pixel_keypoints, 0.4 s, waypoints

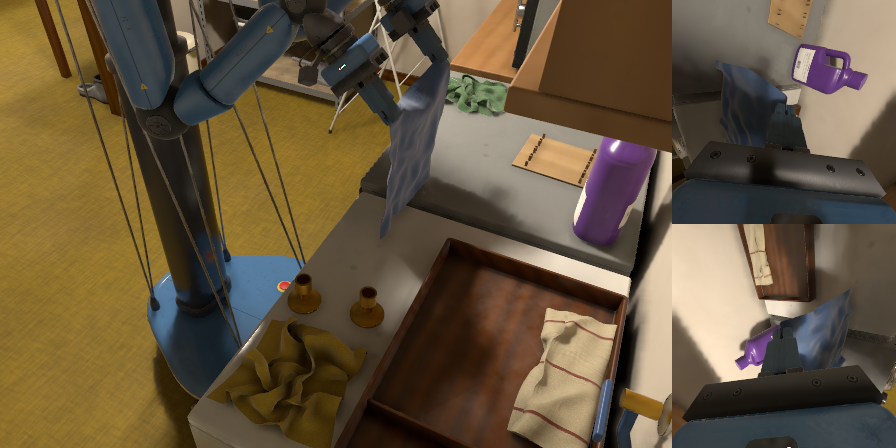R 89 -179 910, 63 74 24, -63 31 71, 2. L 195 -317 1062, 62 75 25, 64 -29 -71, 2. Base. Camera 1610, 0 -74 -67

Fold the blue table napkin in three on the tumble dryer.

R508245500559329498548340502 L564170500607245498596255502 B495530500
